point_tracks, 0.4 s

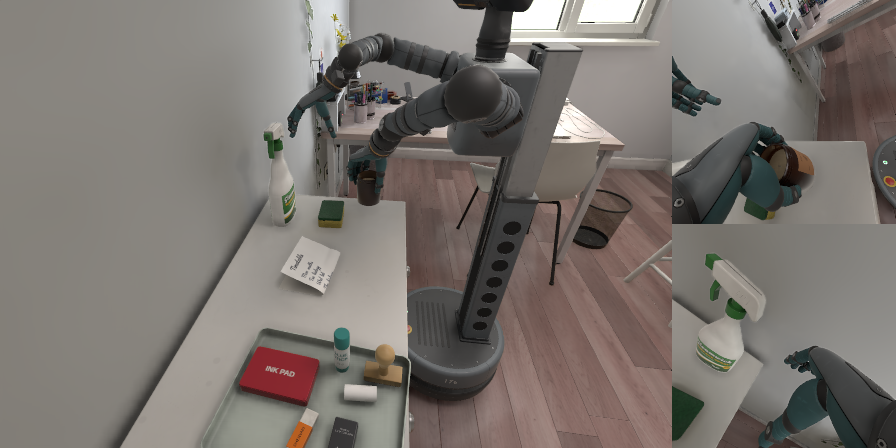R -65 -255 990, 2 82 57, -99 -6 13, 96, tips 15 -12 123, 21 106 124, 4 106 125, -13 107 122, -28 104 102. L 96 -110 964, 2 82 57, 45 51 -74, 56, tips 15 -14 125, 22 -84 125, 4 -85 125, -13 -79 122, -28 -80 109. Camera 1378, -2 -82 -57
0: (309.2, 88.4, 0.921)
1: (332.1, 133.2, 0.983)
2: (291.8, 131.9, 0.998)
3: (0.015, -0.012, 0.123)
4: (0.021, 0.106, 0.124)
5: (0.004, 0.106, 0.125)
6: (-0.013, 0.107, 0.122)
7: (-0.028, 0.104, 0.102)
10: (371.8, 141.2, 0.895)
11: (377.3, 188.9, 0.936)
12: (362.9, 177.3, 0.991)
13: (0.015, -0.014, 0.125)
14: (0.022, -0.084, 0.125)
15: (0.004, -0.085, 0.125)
16: (-0.013, -0.079, 0.122)
17: (-0.028, -0.080, 0.109)

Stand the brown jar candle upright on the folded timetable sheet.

0: (309.3, 88.3, 0.921)
1: (332.2, 133.2, 0.983)
2: (291.9, 131.8, 0.997)
10: (372.2, 135.9, 0.887)
11: (376.2, 183.0, 0.933)
12: (364.5, 173.7, 0.978)
13: (0.017, -0.042, 0.118)
14: (0.021, -0.064, 0.122)
15: (0.005, -0.073, 0.123)
16: (-0.012, -0.073, 0.121)
17: (-0.028, -0.079, 0.109)
